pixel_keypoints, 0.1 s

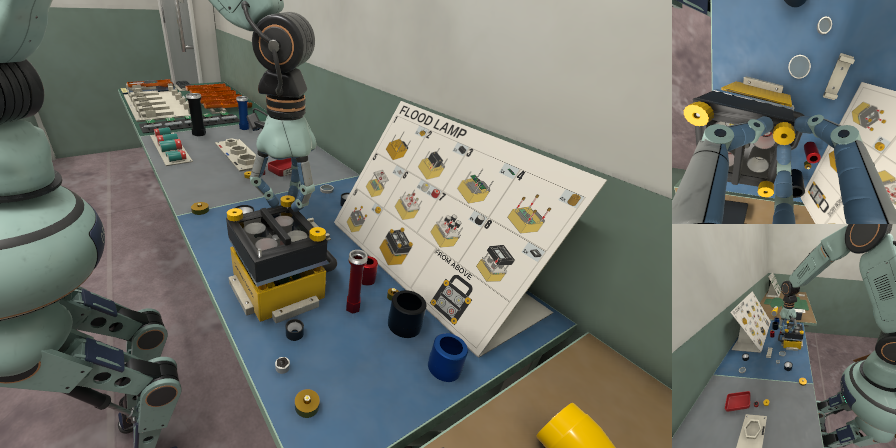R -85 -45 660, -5 84 54, 96 -10 25, 30, tips 0 -23 147, 20 11 147, -19 11 146. Base. Camera 459, 5 -84 -53

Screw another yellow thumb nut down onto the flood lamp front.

R450363500441466489461455510t500501500i500500500m500500500
